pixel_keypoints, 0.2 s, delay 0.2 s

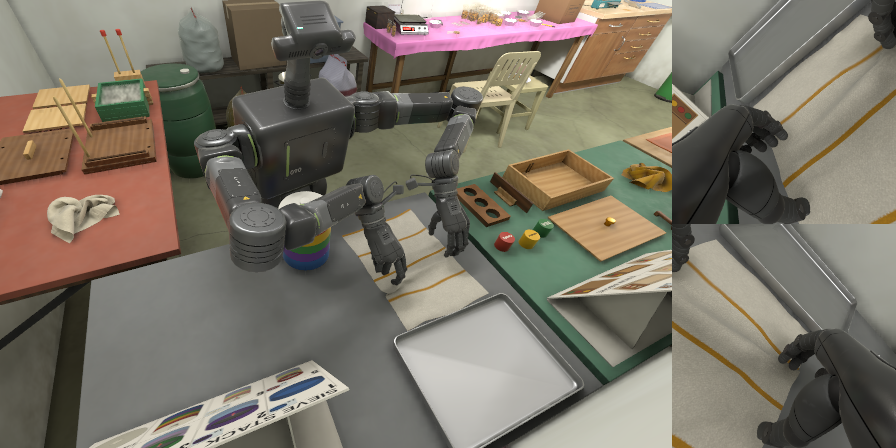R 131 115 866, -5 70 71, 58 60 -55, 70, tips 15 4 124, 24 89 126, 6 90 125, -10 40 66, -21 39 59. L 298 52 939, -5 70 71, -38 -67 63, 70, tips 15 -5 124, 21 -90 125, 4 -89 126, -12 -90 122, -28 -91 109. Base. Camera 736, 5 -70 -72

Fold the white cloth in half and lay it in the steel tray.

R555522510535549511560586507t500500500i500500500m500500500r500500500l500500500 L613484510591511511611547506t500500500i500499500m500500500r500500500l500500500 B500500500
